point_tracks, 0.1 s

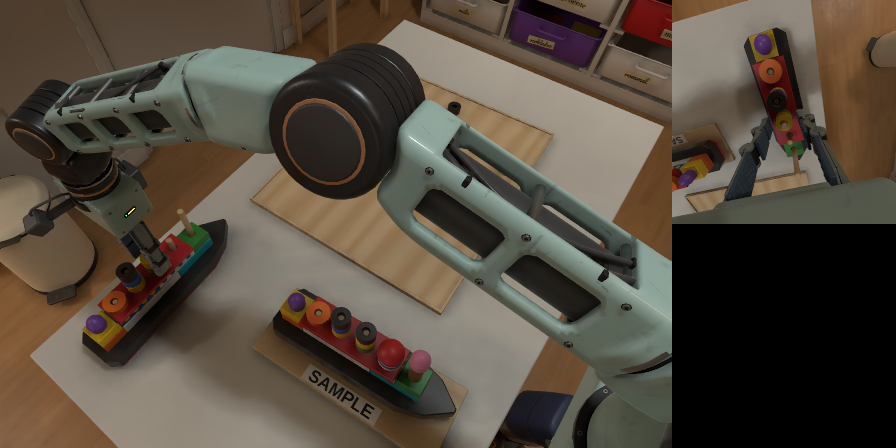R -292 46 750, 3 55 83, -82 -47 34, 44. Base. Camera 767, -2 -55 -83
0: (114.1, 208.3, 0.650)
1: (160.2, 263.5, 0.740)
2: (131.5, 243.1, 0.761)
base: (0.000, 0.000, 0.000)

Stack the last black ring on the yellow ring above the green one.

0: (109.5, 200.8, 0.637)
1: (157.0, 257.9, 0.727)
2: (127.9, 237.3, 0.748)
